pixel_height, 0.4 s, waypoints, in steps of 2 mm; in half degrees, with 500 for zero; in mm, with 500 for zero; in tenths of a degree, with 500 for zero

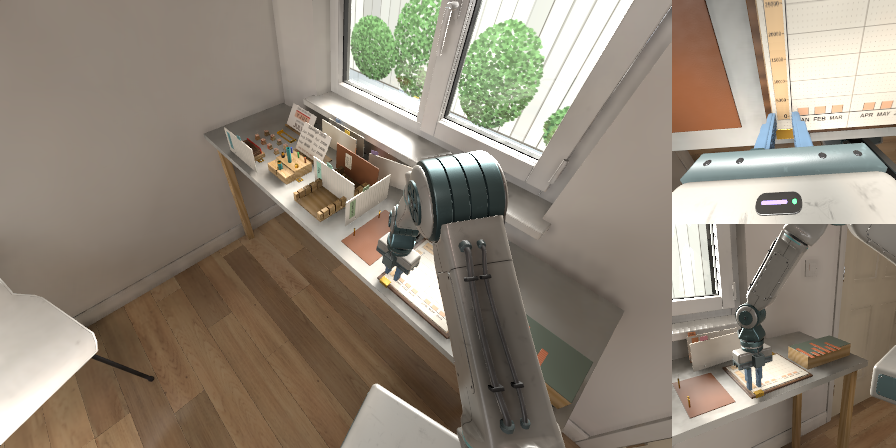R 165 753 489, 0 100 0, 67 0 -74, 22. Base. Camera 1541, 0 74 67, 100 0 0

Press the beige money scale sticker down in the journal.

R395269397499500500500
